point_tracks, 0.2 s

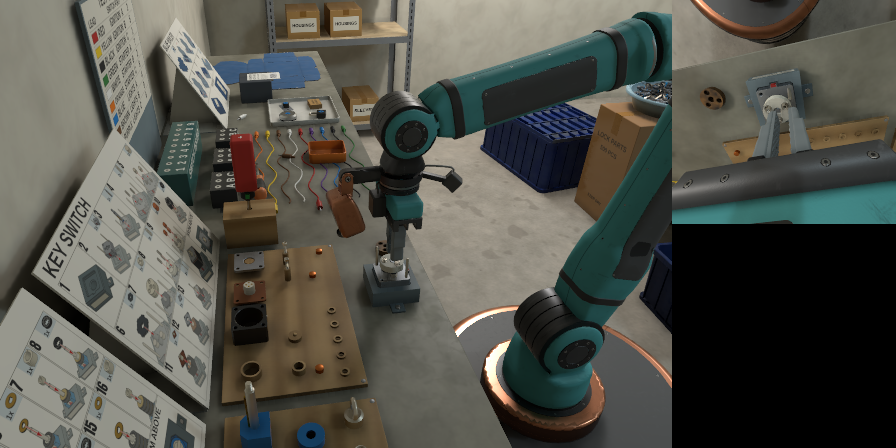R 100 43 872, 1 84 53, 19 52 -83, 14. Camera 596, -1 -84 -54
0: (397.8, 186.4, 0.808)
1: (391.0, 243.0, 0.886)
2: (396.6, 254.1, 0.858)

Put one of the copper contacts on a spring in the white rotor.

0: (363.4, 174.7, 0.812)
1: (359.4, 232.1, 0.890)
2: (364.6, 242.7, 0.863)
